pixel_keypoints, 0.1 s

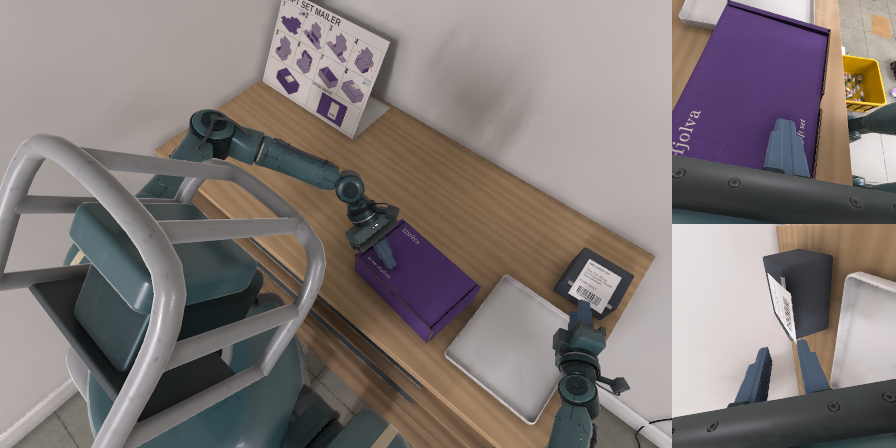R 519 187 901, 41 -59 69, -9 73 68, 30. L 124 89 984, 46 82 34, -74 57 -35, 0. Base. Camera 1811, -2 -55 -84

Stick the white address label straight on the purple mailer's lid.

R738700514746621507735640508 L530492501548561500556550502 B500500500
